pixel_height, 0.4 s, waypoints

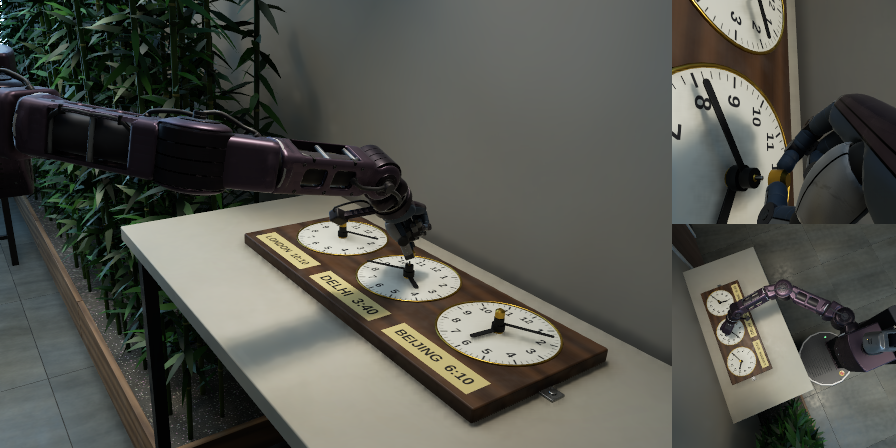R 139 413 937, 42 90 -8, 17 0 99, 4, tips 14 26 91, 16 47 92, 6 38 54, -8 35 49, -18 35 44. Base. Camera 474, 1 36 93, 100 -3 0

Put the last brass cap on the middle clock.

R412256059501500494496t500505498i501495498m500500500r500499501l500500500 B500500500
